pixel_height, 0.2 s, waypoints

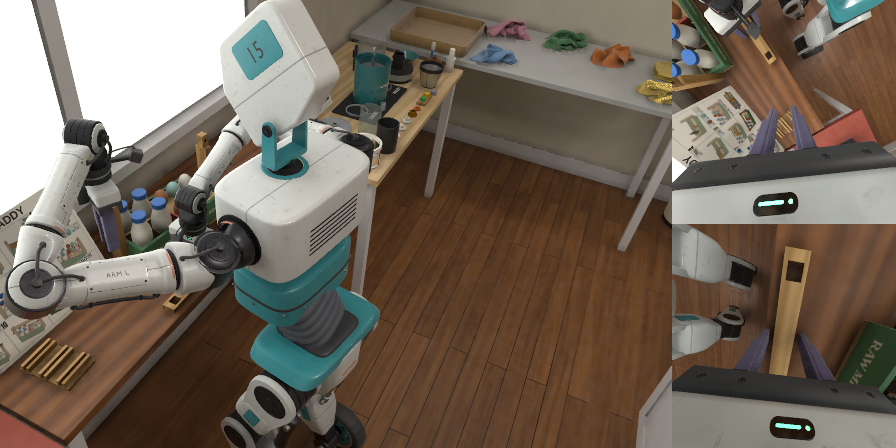R -304 1167 1154, 0 100 -1, -90 0 43, 54. L -429 861 943, 0 100 0, 61 0 -79, 26. Base. Camera 1184, 4 64 77, 100 -6 0

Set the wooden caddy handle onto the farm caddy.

R198274015500500500500 L109239323 B500500500
